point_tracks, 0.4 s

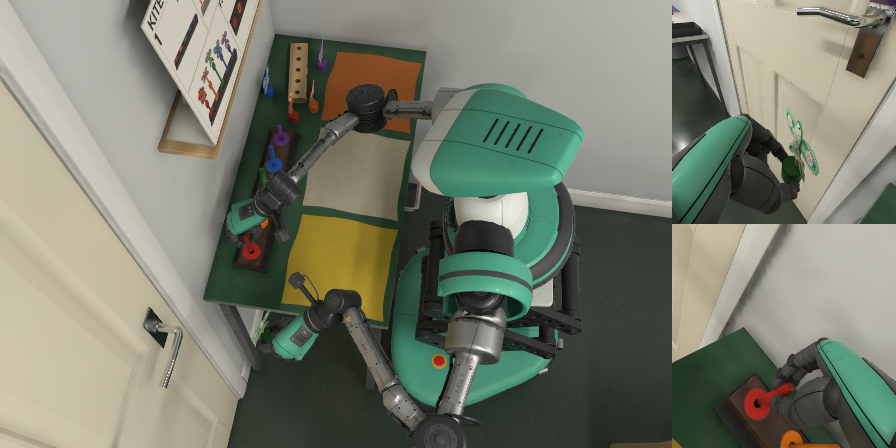R -212 39 1589, 1 45 89, -99 15 -7, 4, tips 15 38 124, 24 57 125, 7 56 126, -10 43 57, -22 41 52. L -150 246 1457, -53 9 85, 49 -78 39, 11, tips 15 -29 124, 15 -64 125, 6 -45 62, -10 -43 56, -22 -42 51. Base. Camera 2293, -2 -45 -89
0: (239.9, 216.2, 1.481)
1: (251.5, 238.3, 1.589)
2: (241.7, 239.9, 1.588)
3: (0.015, 0.038, 0.124)
4: (0.024, 0.057, 0.125)
5: (0.007, 0.056, 0.126)
6: (-0.010, 0.043, 0.057)
7: (-0.022, 0.041, 0.052)
10: (292.7, 338.1, 1.355)
11: (270.6, 329.0, 1.463)
12: (263.2, 340.8, 1.451)
13: (0.015, -0.029, 0.124)
14: (0.015, -0.064, 0.125)
15: (0.006, -0.045, 0.062)
16: (-0.010, -0.043, 0.056)
17: (-0.022, -0.042, 0.051)
base: (0.000, 0.000, 0.000)

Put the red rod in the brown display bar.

0: (240.4, 216.3, 1.484)
1: (251.2, 238.6, 1.592)
2: (242.9, 239.9, 1.591)
3: (0.016, 0.045, 0.122)
4: (0.023, 0.053, 0.125)
5: (0.006, 0.052, 0.124)
6: (-0.010, 0.042, 0.057)
7: (-0.021, 0.041, 0.053)
10: (292.7, 338.0, 1.355)
11: (269.4, 331.0, 1.461)
12: (264.6, 338.7, 1.453)
13: (0.016, -0.042, 0.121)
14: (0.017, -0.052, 0.122)
16: (-0.010, -0.043, 0.055)
17: (-0.022, -0.042, 0.050)
